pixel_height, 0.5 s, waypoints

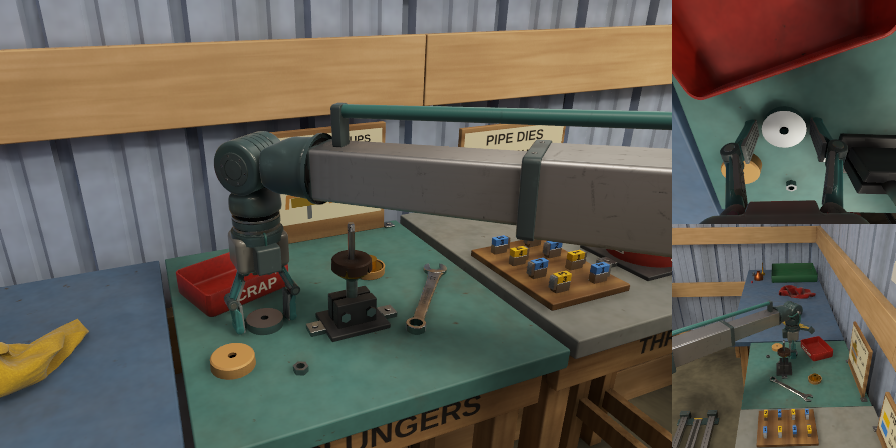R -111 397 621, 0 100 0, 90 0 43, 63. Camera 401, -1 38 92, 100 2 0

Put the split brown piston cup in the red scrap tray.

R299219152500500500513
